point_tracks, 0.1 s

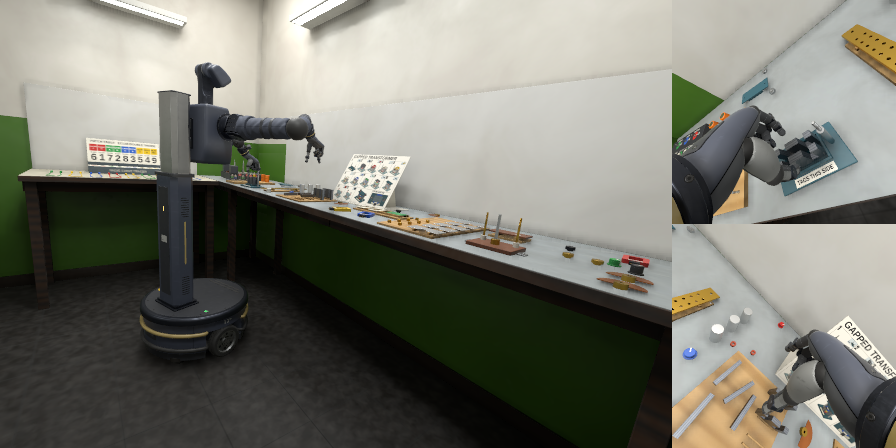R -126 -353 1719, -9 98 20, 62 -11 78, 62, tips 16 -6 125, 15 99 126, 6 44 75, -10 40 66, -22 40 59. L -557 -339 2077, -8 98 19, -70 8 -71, 33, tips 15 -14 125, 15 -80 125, 6 -43 74, -10 -40 66, -21 -39 59. Base. Camera 1025, 8 -98 -19
0: (313.9, 137.4, 1.694)
1: (307.3, 159.2, 1.687)
2: (317.2, 160.0, 1.751)
3: (0.016, -0.006, 0.125)
4: (0.015, 0.099, 0.126)
5: (0.006, 0.044, 0.075)
6: (-0.010, 0.040, 0.066)
7: (-0.022, 0.040, 0.059)
10: (252.8, 154.5, 2.055)
11: (248.7, 172.5, 2.058)
12: (255.8, 172.8, 2.096)
13: (0.015, -0.014, 0.125)
14: (0.015, -0.080, 0.125)
15: (0.006, -0.043, 0.074)
16: (-0.010, -0.040, 0.066)
17: (-0.021, -0.039, 0.059)
base: (0.000, 0.000, 0.000)

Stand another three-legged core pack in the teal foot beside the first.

0: (315.5, 137.5, 1.688)
1: (308.8, 159.4, 1.680)
2: (319.1, 160.2, 1.742)
3: (0.016, -0.005, 0.125)
4: (0.015, 0.098, 0.126)
5: (0.007, 0.044, 0.075)
7: (-0.021, 0.040, 0.059)
10: (252.8, 154.5, 2.055)
11: (248.8, 172.5, 2.059)
12: (255.8, 172.8, 2.096)
13: (0.015, -0.013, 0.124)
15: (0.006, -0.043, 0.075)
